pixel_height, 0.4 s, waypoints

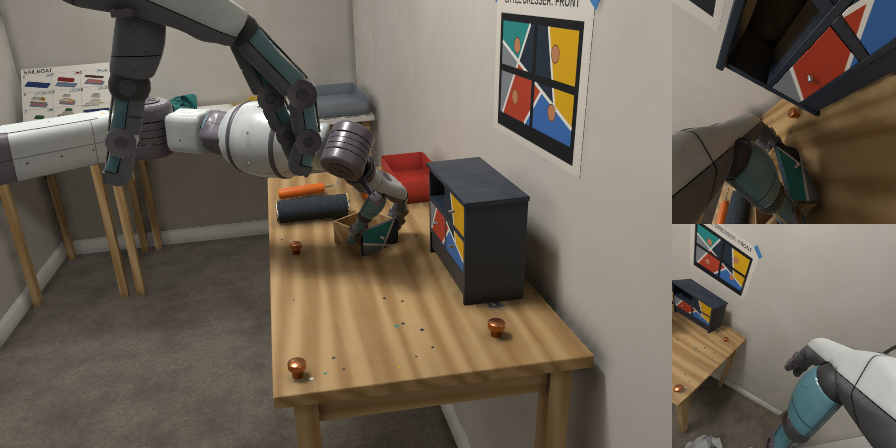R -111 122 458, 0 100 0, 99 0 10, 119, tips 21 -14 152, 30 130 154, 6 130 155. L 47 493 1164, -26 91 33, -79 0 -61, 100, tips 21 1 155, 30 -120 155, 6 -117 155. Base. Camera 536, -3 38 93, 100 7 0

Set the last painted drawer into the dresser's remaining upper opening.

R208155415500500500500t500500500 L373223055499503500482t501472502i499520502m500512499 B500500500
